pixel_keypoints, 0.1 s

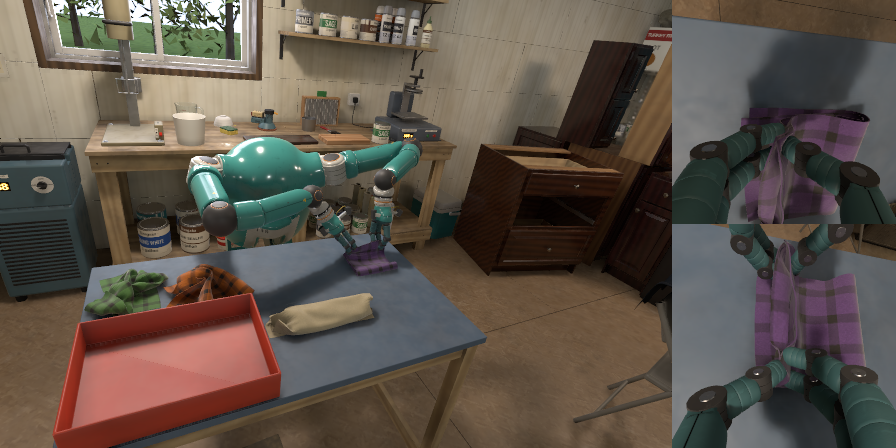R 46 84 1260, 52 73 45, 43 23 -87, 0, tips 0 -6 143, 12 6 144, -12 6 146. L 155 78 1300, -4 97 24, 42 23 -88, 0, tips 0 5 142, 12 -7 145, -12 -9 145. Base. Camera 689, 11 -88 -46

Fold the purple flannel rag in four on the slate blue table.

R494497501510534502513537502t500510495i500493498m500489495 L545481501544532501541529501t500490496i500509496m500510495 B500500500
